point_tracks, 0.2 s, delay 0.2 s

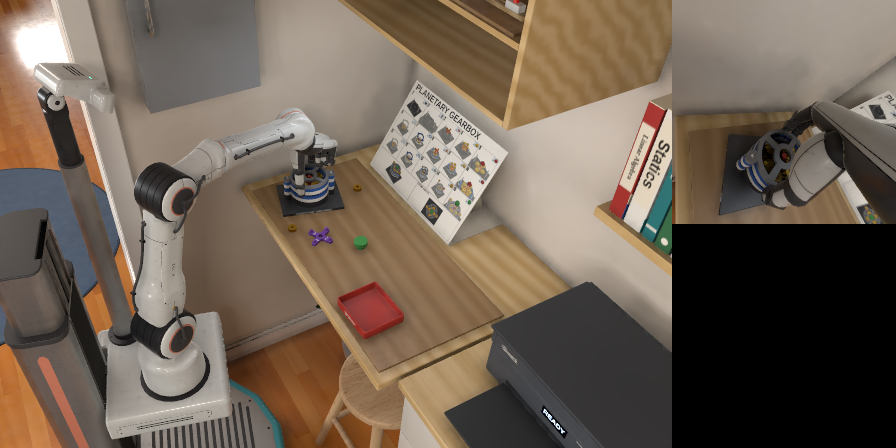R -78 -134 1894, 1 74 67, 31 -64 70, 103, tips 21 4 177, 35 129 178, 9 129 178, -15 61 80, -31 59 72. Base. Camera 1245, 1 -75 -67
0: (306.1, 142.2, 1.814)
1: (300.4, 189.5, 1.851)
2: (315.0, 164.2, 1.937)
3: (0.021, 0.004, 0.177)
4: (0.035, 0.129, 0.178)
5: (0.009, 0.129, 0.178)
6: (-0.015, 0.061, 0.080)
7: (-0.031, 0.059, 0.072)
base: (0.000, 0.000, 0.000)

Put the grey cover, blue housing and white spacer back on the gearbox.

0: (306.0, 143.6, 1.817)
1: (301.3, 189.1, 1.859)
2: (314.1, 166.9, 1.935)
3: (0.022, 0.021, 0.177)
4: (0.034, 0.120, 0.178)
5: (0.009, 0.121, 0.177)
6: (-0.014, 0.061, 0.079)
7: (-0.030, 0.059, 0.072)
